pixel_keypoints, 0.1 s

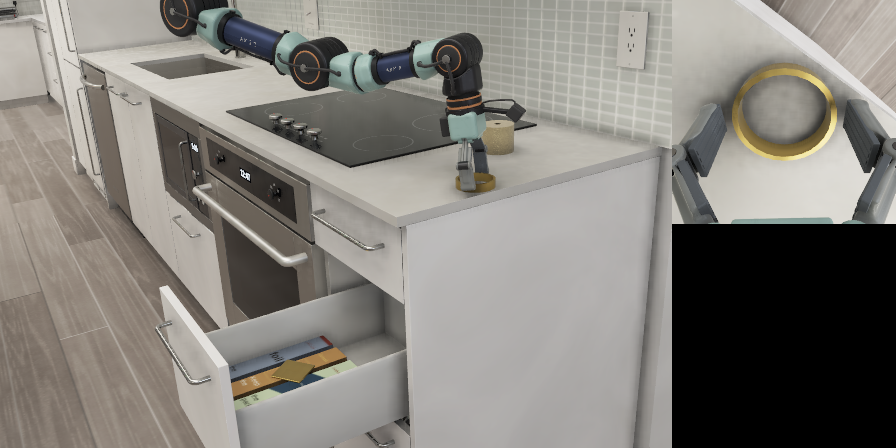R 261 -82 1334, 19 94 29, -42 35 -84, 88. Base. Camera 1347, -7 -93 -36

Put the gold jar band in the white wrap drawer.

R629340500645421500630447500
